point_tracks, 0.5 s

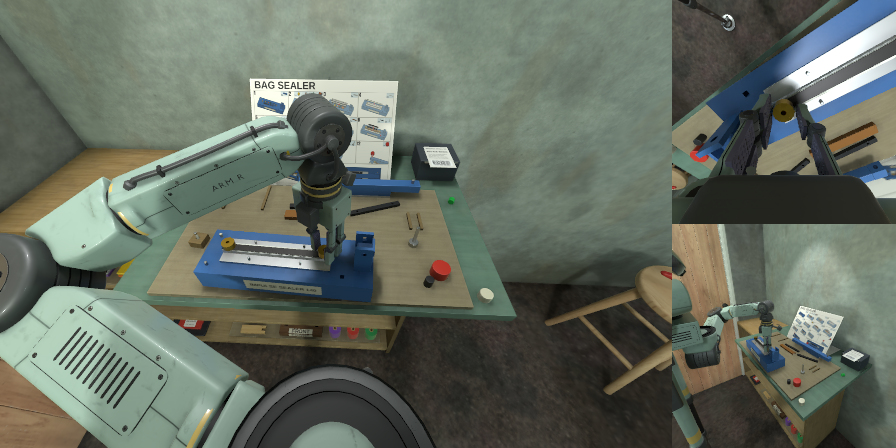R -23 45 516, 0 69 72, -80 -44 41, 31. Base. Camera 519, 0 -69 -73
0: (321.1, 200.1, 0.429)
1: (333.6, 251.9, 0.506)
2: (313.3, 239.7, 0.527)
base: (0.000, 0.000, 0.000)

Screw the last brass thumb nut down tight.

0: (321.2, 200.2, 0.429)
1: (334.9, 241.4, 0.524)
2: (311.2, 250.2, 0.508)
